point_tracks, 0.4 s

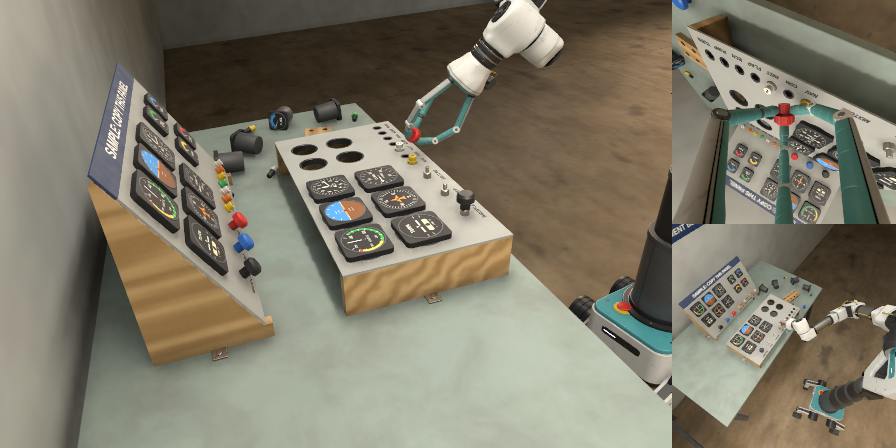R 168 -192 1141, -57 63 52, 3 65 -76, 18, tips 0 -14 197, 13 8 198, -14 9 199. Base. Camera 1392, -8 -85 -53
0: (451.2, 91.7, 1.078)
1: (411.7, 129.5, 1.155)
2: (414.1, 138.6, 1.126)
3: (0.000, -0.014, 0.197)
4: (0.013, 0.008, 0.198)
5: (-0.014, 0.009, 0.199)
base: (0.000, 0.000, 0.000)

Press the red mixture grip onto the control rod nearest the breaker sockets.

0: (471.3, 107.4, 1.058)
1: (419.6, 138.6, 1.112)
2: (420.6, 143.3, 1.074)
3: (0.000, 0.009, 0.189)
4: (-0.019, -0.008, 0.183)
5: (0.020, -0.012, 0.182)
